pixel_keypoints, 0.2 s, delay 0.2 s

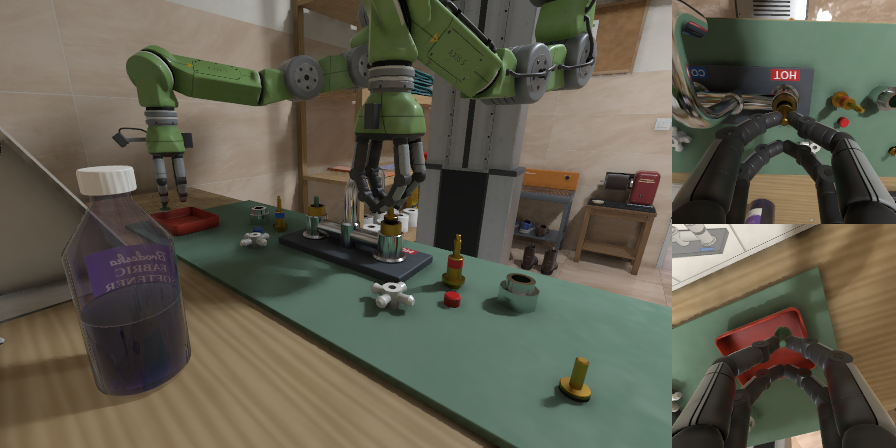R -358 -61 713, 0 96 29, -49 -26 83, 3, tips 18 -10 146, 18 9 146, -18 4 146, -18 -6 146. L 72 -33 476, 0 95 30, 76 20 -62, 3, tips 19 10 146, 18 -9 147, -18 -6 145, -18 5 146. Base. Camera 228, 0 -95 -30

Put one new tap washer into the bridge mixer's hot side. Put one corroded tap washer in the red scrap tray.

R330375501339460505338458497t500515492i500477488m500479488r500521489 L553339503553467506543464500t500484492i501524488m500520489r500480489 B500500500
